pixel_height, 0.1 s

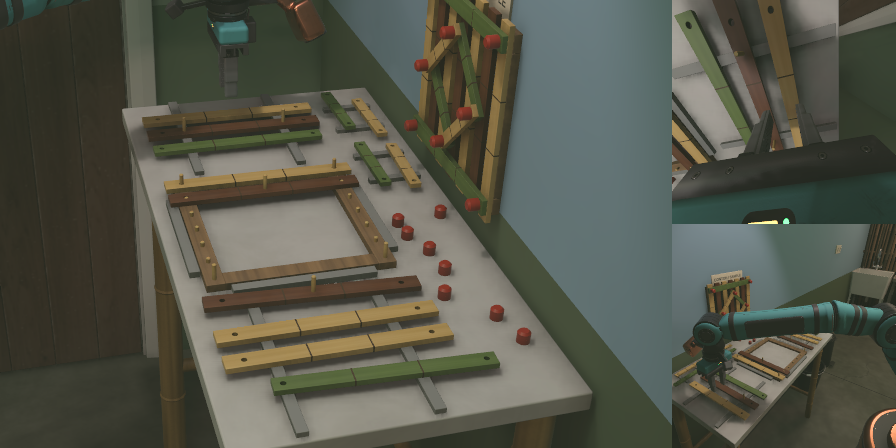R -150 780 1725, 0 100 0, -28 1 96, 33. Camera 853, 2 52 85, 100 -4 0

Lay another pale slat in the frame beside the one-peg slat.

R226086064501500500500
